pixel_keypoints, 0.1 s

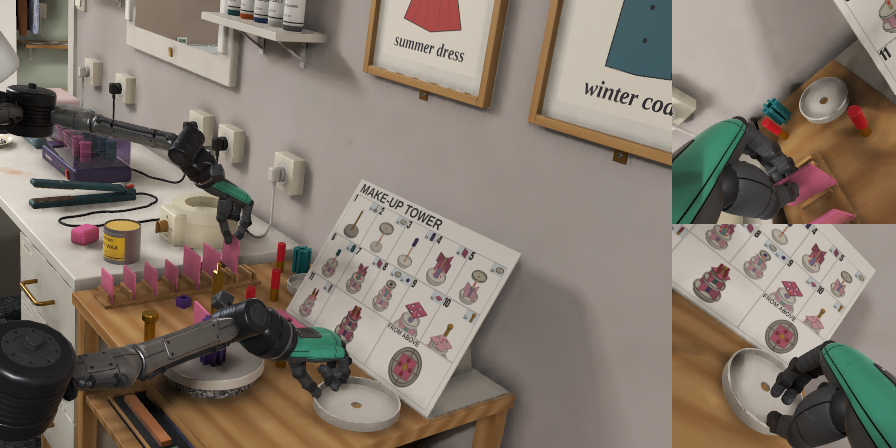R -19 247 1252, 18 85 50, 80 -42 42, 13, tips 15 33 125, 23 61 125, 7 61 126, -10 40 66, -22 39 59. L -213 28 1682, -10 94 32, -83 10 -55, 0, tips 15 -39 125, 24 -52 126, 6 -53 125, -9 -40 60, -21 -40 55. Base. Camera 1432, 11 -94 -32

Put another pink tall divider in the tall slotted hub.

R471648500477749499496729501t500500500i500500500m500500500r500500501l500501500 L402435480392520481404519481t502483493i497511496m499508496r500500498l500500498
